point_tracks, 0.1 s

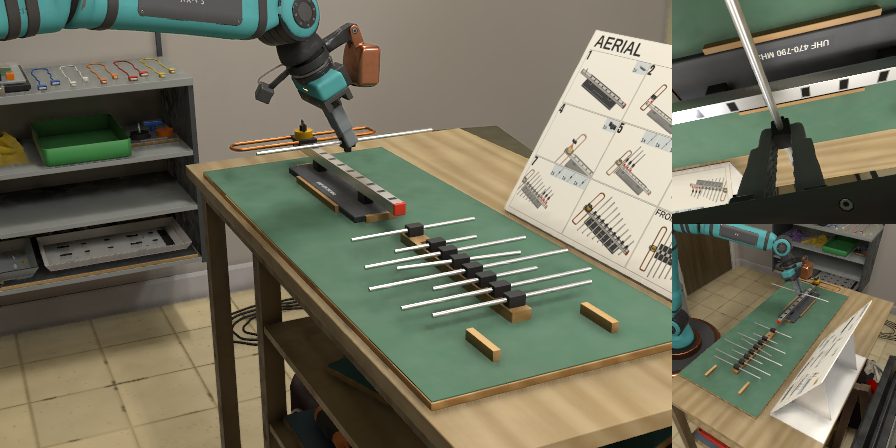R 18 -142 1496, 43 77 47, -41 -30 86, 14. Base. Camera 502, -3 -94 -35
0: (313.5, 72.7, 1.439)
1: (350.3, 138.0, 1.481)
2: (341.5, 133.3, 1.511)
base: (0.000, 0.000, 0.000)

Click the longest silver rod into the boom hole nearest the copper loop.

0: (295.2, 64.6, 1.510)
1: (329.1, 126.2, 1.558)
2: (324.5, 123.7, 1.576)
